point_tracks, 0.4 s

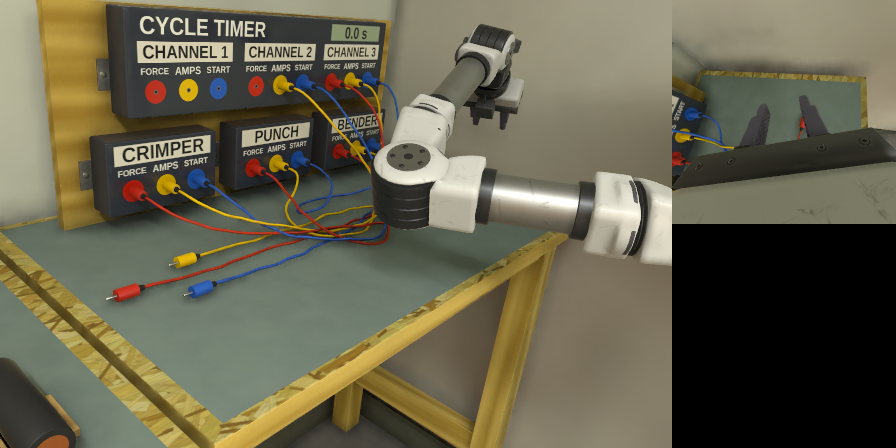R 309 -208 1107, 25 36 90, 91 23 -35, 42. Base. Camera 378, 9 -92 -38
0: (488.9, 84.1, 0.999)
1: (473.3, 116.8, 1.117)
2: (504.6, 121.9, 1.096)
base: (0.000, 0.000, 0.000)

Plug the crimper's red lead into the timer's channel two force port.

0: (475.3, 127.1, 1.042)
1: (476.1, 156.4, 1.154)
2: (503.6, 163.9, 1.117)
